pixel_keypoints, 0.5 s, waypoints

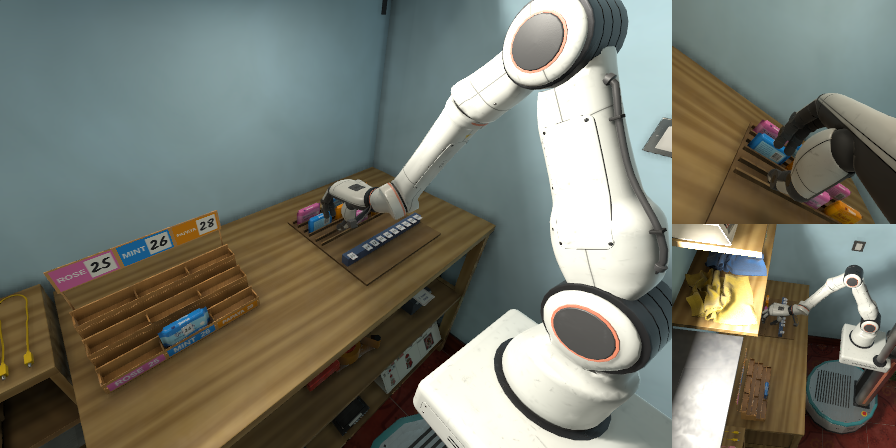R -2 -15 980, -23 54 81, -56 -75 34, 34, tips 21 39 177, 34 95 178, 9 94 178, -14 57 94, -31 55 85. Base. Camera 1493, 4 -81 -59

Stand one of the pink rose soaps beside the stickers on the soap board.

R537435618529478603520462601t500500500i500500500m500500500r500500500l500500500 B500500500
